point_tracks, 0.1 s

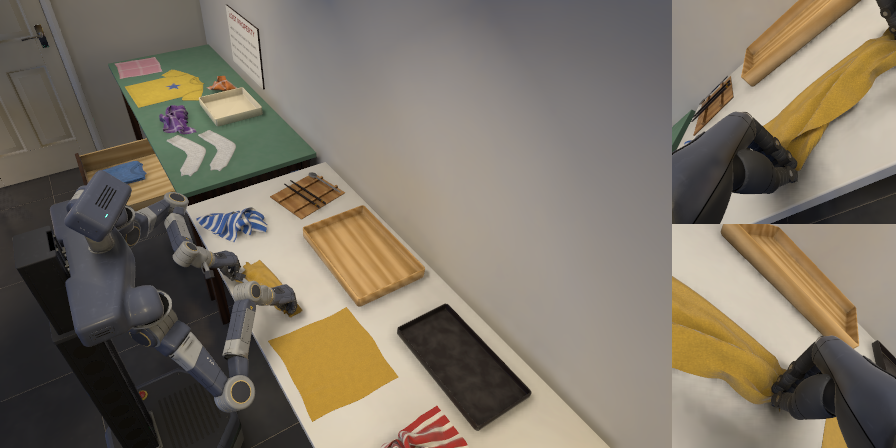R -181 291 1690, 9 69 71, 75 -52 41, 0, tips 14 39 126, 20 50 126, 3 50 126, -13 47 122, -28 49 109. L -380 196 1791, 12 68 72, -81 49 -33, 0, tips 15 -39 126, 21 -51 126, 5 -49 126, -12 -46 122, -27 -49 109. Base. Camera 2159, 0 -75 -66
0: (277.8, 285.0, 1.605)
1: (281.5, 307.1, 1.686)
2: (286.0, 303.8, 1.694)
3: (0.014, 0.039, 0.126)
4: (0.020, 0.050, 0.126)
5: (0.003, 0.050, 0.126)
6: (-0.013, 0.047, 0.122)
7: (-0.028, 0.049, 0.109)
10: (224.2, 254.9, 1.705)
11: (231.0, 276.8, 1.788)
12: (235.7, 274.0, 1.794)
13: (0.015, -0.039, 0.126)
14: (0.021, -0.051, 0.126)
15: (0.005, -0.049, 0.126)
16: (-0.012, -0.046, 0.122)
17: (-0.027, -0.049, 0.109)
base: (0.000, 0.000, 0.000)

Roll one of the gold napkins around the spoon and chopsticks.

0: (278.4, 285.5, 1.607)
1: (281.1, 308.0, 1.688)
2: (285.7, 304.8, 1.696)
3: (0.017, 0.059, 0.119)
4: (0.020, 0.040, 0.122)
5: (0.004, 0.044, 0.123)
6: (-0.013, 0.048, 0.122)
10: (223.9, 255.8, 1.706)
11: (230.5, 277.6, 1.789)
12: (235.2, 274.9, 1.796)
13: (0.017, -0.059, 0.119)
14: (0.020, -0.043, 0.123)
15: (0.005, -0.043, 0.123)
17: (-0.027, -0.050, 0.109)
